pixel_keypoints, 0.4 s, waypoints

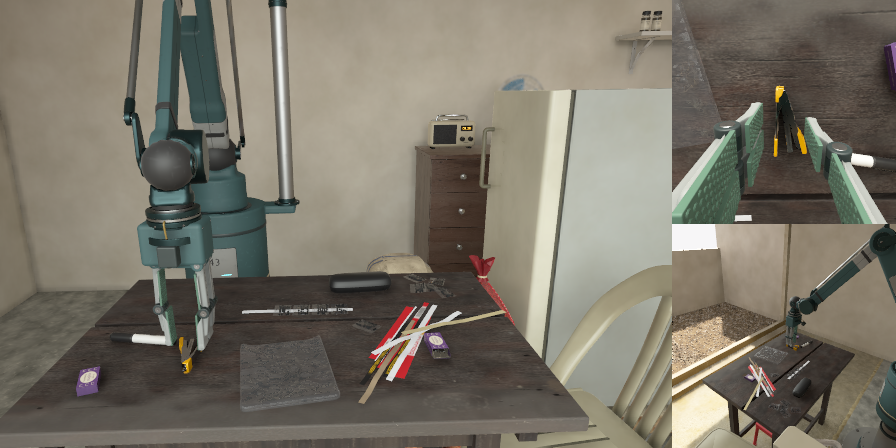R -272 195 862, 2 96 27, -100 2 2, 50. Camera 474, -2 -96 -27

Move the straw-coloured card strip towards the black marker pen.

R376530503393624500371622505
